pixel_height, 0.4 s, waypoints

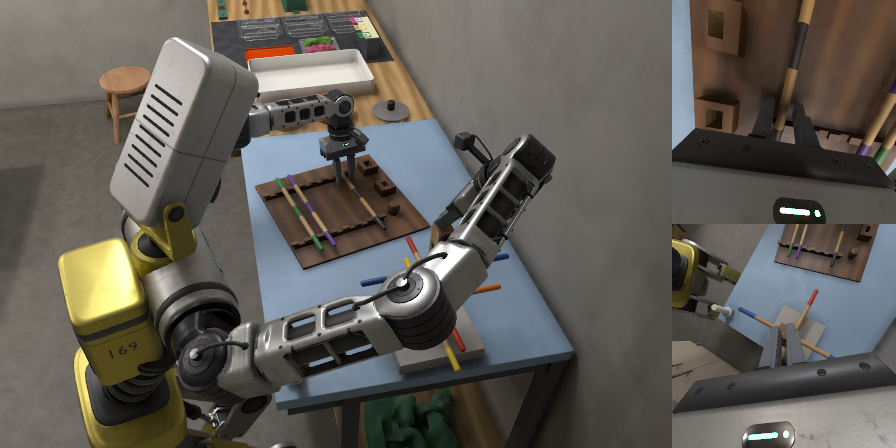R 193 687 764, -43 84 32, 59 0 81, 8. L 29 976 1251, 9 98 -19, -91 0 -42, 26. Base. Camera 1005, 0 68 74, 100 0 0

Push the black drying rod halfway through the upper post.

R443222309499501499492 L345177029500499500474
